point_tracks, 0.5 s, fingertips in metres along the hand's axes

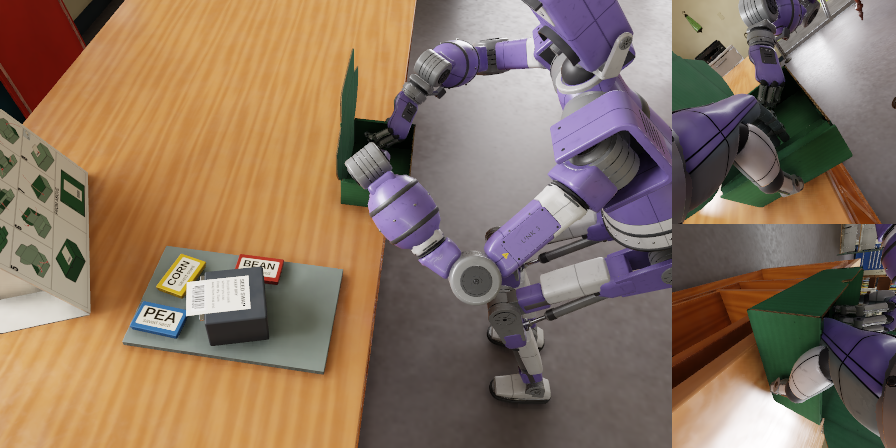R 97 -214 1525, -72 30 62, -4 88 -47, 3, tips 18 35 125, 21 54 125, 4 51 124, -12 47 120. L 93 -84 1369, 0 56 83, -16 82 -56, 50, tips 15 -11 124, 21 -75 126, 4 -77 125, -12 -72 122. Base. Camera 1737, 2 -68 -73
0: (411.7, 118.4, 1.450)
1: (373.6, 134.4, 1.530)
2: (373.6, 141.7, 1.520)
3 thumb: (0.018, 0.035, 0.125)
4 index: (0.021, 0.054, 0.125)
5 middle: (0.004, 0.051, 0.124)
6 ring: (-0.012, 0.047, 0.120)
10: (379.5, 150.5, 1.270)
11: (374.4, 197.9, 1.350)
12: (378.2, 173.8, 1.389)
13 thumb: (0.015, -0.011, 0.124)
14 index: (0.021, -0.075, 0.126)
15 middle: (0.004, -0.077, 0.125)
16 ring: (-0.012, -0.072, 0.122)
base: (0.000, 0.000, 0.000)

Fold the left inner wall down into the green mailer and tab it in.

0: (411.8, 119.7, 1.455)
1: (373.5, 136.0, 1.533)
2: (373.5, 142.5, 1.524)
3 thumb: (0.016, 0.071, 0.108)
4 index: (0.019, 0.029, 0.110)
5 middle: (0.004, 0.046, 0.121)
6 ring: (-0.011, 0.044, 0.119)
10: (380.1, 148.9, 1.297)
11: (374.4, 199.6, 1.359)
12: (376.7, 186.1, 1.396)
13 thumb: (0.015, -0.021, 0.123)
14 index: (0.021, -0.063, 0.124)
15 middle: (0.004, -0.067, 0.124)
16 ring: (-0.012, -0.071, 0.122)
